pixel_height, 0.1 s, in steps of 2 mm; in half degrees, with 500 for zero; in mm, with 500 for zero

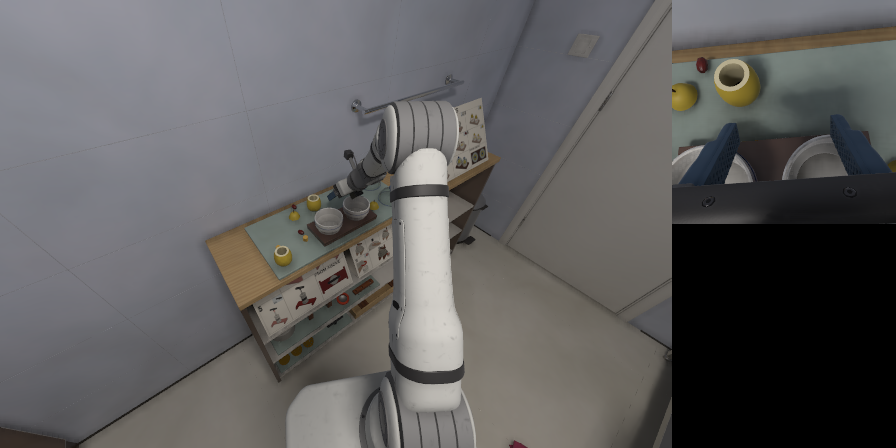R 16 582 757, -39 76 52, 81 1 59, 78. Camera 1502, 0 70 72, 100 0 0

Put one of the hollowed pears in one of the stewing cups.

R327193456501497500500
